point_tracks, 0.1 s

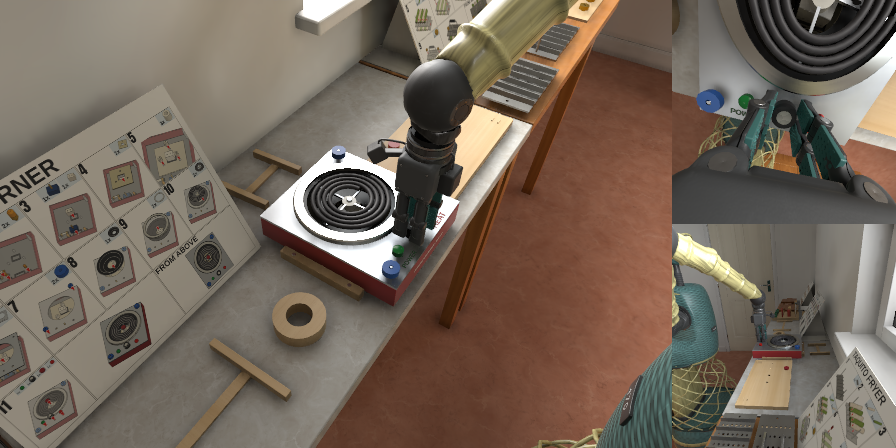R 125 -2 792, -1 67 74, 56 -61 56, 29. Camera 664, 1 -67 -74
0: (425.0, 163.4, 0.703)
1: (406.8, 231.0, 0.778)
2: (421.4, 212.2, 0.806)

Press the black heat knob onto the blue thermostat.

0: (424.9, 163.4, 0.704)
1: (404.5, 234.0, 0.774)
2: (423.6, 209.3, 0.810)
